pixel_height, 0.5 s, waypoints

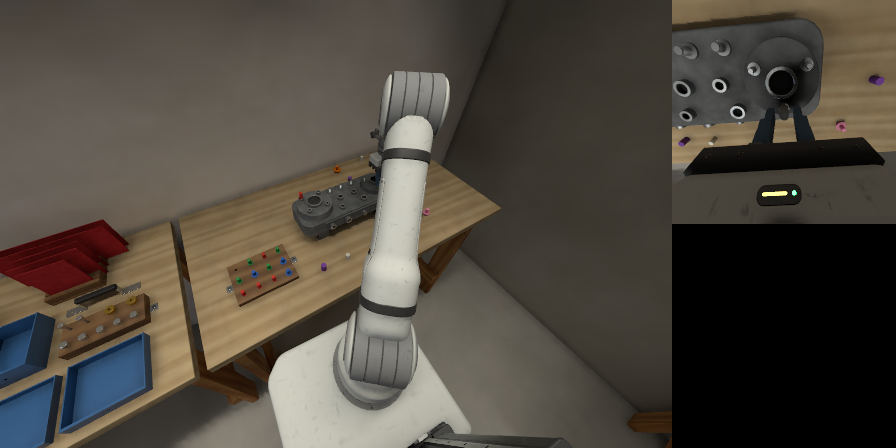R 173 575 706, 0 100 -1, 87 0 50, 26. Base. Head -26 49. Camera 725, 0 76 65, 100 0 0

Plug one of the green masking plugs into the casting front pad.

R380174181501500499500
